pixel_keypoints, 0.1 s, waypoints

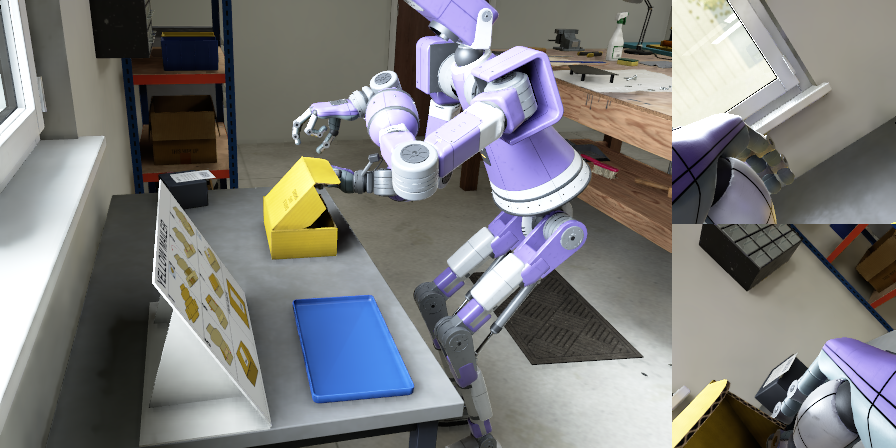R -86 -113 1673, -86 28 -42, -51 -42 76, 0, tips 15 37 124, 22 52 126, 6 51 124, -10 43 56. L -63 -193 1502, -46 83 30, 86 35 36, 43, tips 15 -18 124, 23 -76 125, 7 -76 125, -10 -40 66. Base. Camera 655, 2 -92 -39

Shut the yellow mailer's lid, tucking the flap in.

R505420499469441497464435501t500519493i498487495m499497498r500500500 L494313537485386535459370535t500501500i500500500r500500500 B500501500
